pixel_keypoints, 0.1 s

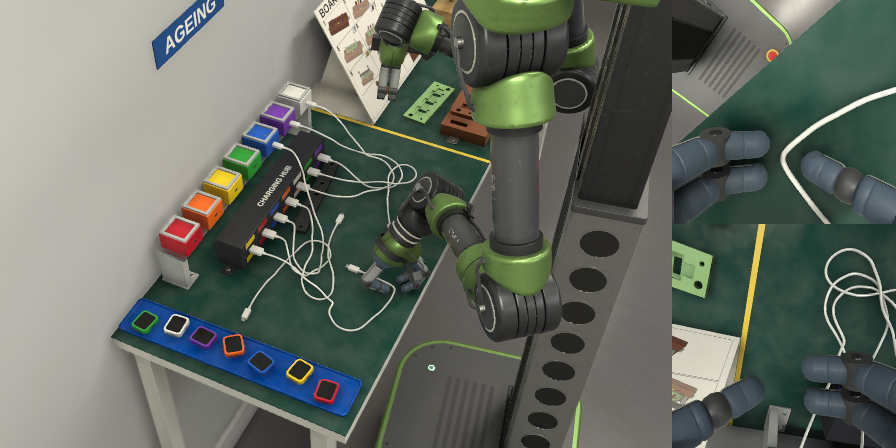R 110 -286 1850, -8 69 72, -12 71 -69, 23, tips 0 -21 129, 12 19 130, -12 19 130. L 113 126 1668, 0 69 72, -94 24 -23, 21, tips 0 20 129, 12 -19 131, -12 -18 130. Base. Camera 1292, 0 -69 -72

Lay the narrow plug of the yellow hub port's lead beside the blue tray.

R557230500t500500500i500500500m500500500 L558527497547594498564586497t500500500i500500500m500500500 B500500500
